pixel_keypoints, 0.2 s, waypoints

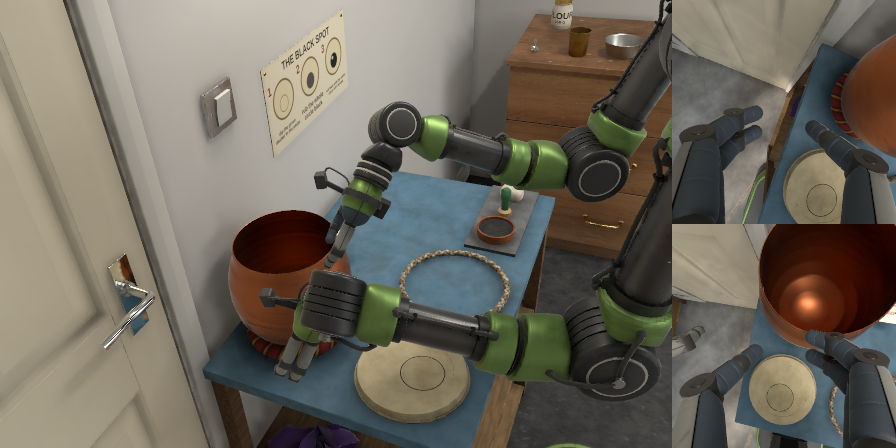R -3 44 1105, -38 72 58, 18 -56 81, 45, tips 0 -31 145, 12 30 146, -12 30 147. L -69 204 1008, -35 67 66, 17 -65 74, 45, tips 0 32 145, 12 -30 147, -12 -31 147. Base. Camera 1684, -8 -81 -58

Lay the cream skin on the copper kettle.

R555475540529575522532545529t500499500i500500500m500500500 L516657513499687518493736528t500500500i500500500m500500500 B500500500
